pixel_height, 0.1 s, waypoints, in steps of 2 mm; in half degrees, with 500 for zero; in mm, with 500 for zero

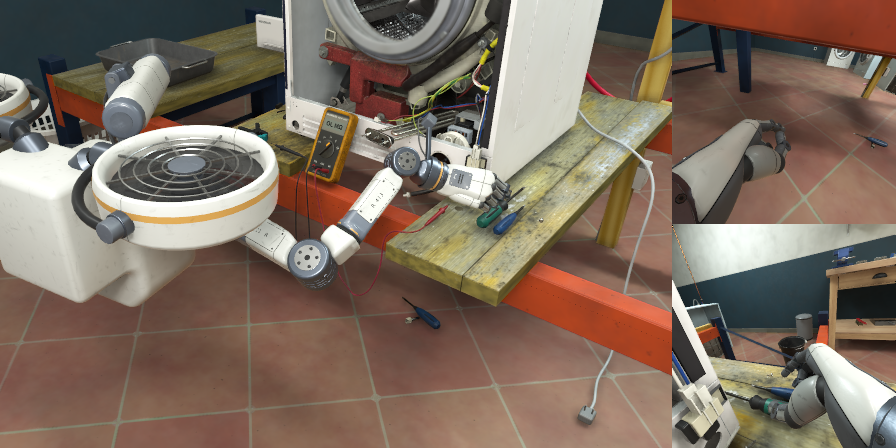R 331 608 1104, 59 64 49, 76 -25 -60, 25, tips 15 19 124, 15 75 125, 7 43 74, -10 40 66, -22 39 59. L -364 982 1415, 71 69 -8, -20 9 -98, 0, tips 33 -78 94, 28 -110 122, 6 -40 64, -10 -38 59, -22 -38 55. Camera 1238, 1 53 85, 100 -1 0

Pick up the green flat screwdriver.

R492196310500501500489t501510498i501490498m500500499r500500498l500500500 L202253128t500500501i500500500m500500500r500501500l501501501
